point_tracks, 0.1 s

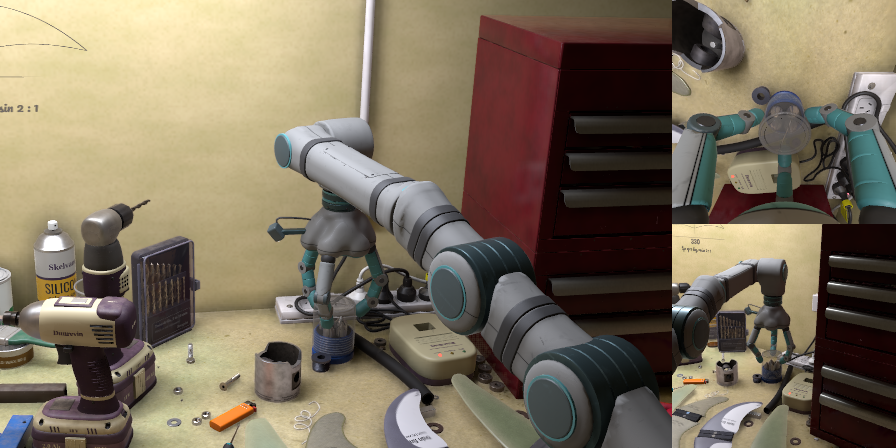R -2 142 1468, -5 94 33, 30 -30 91, 64, tips 0 -41 178, 38 21 177, -35 22 177. Camera 1618, 4 -94 -34
0: (337.4, 240.6, 1.428)
1: (326.4, 318.1, 1.430)
2: (341.4, 298.4, 1.506)
3: (0.000, -0.041, 0.178)
4: (0.038, 0.021, 0.177)
5: (-0.035, 0.022, 0.177)

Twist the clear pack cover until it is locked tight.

0: (336.1, 255.9, 1.438)
1: (320.1, 329.2, 1.452)
2: (347.7, 316.7, 1.501)
3: (0.000, -0.007, 0.163)
4: (-0.003, -0.002, 0.154)
5: (0.003, -0.001, 0.154)
